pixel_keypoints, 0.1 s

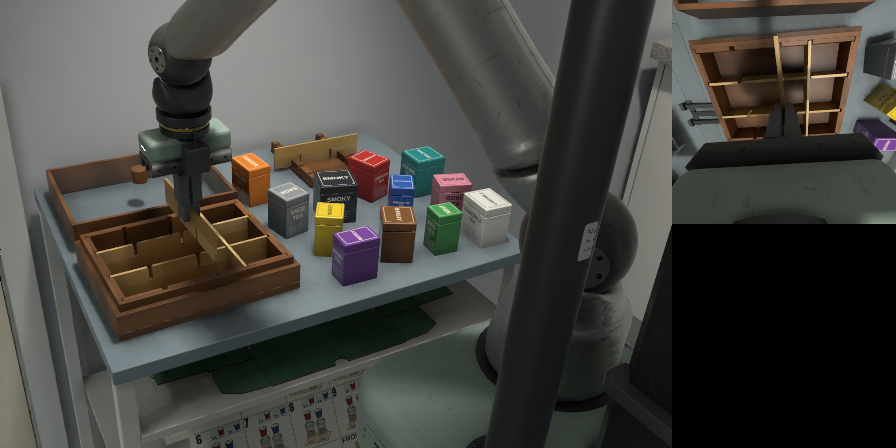R -202 -19 1040, -5 85 52, 85 -24 47, 3. Base. Camera 620, 4 -86 -50

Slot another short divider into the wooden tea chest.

R349373504347493505359488503 B500500500
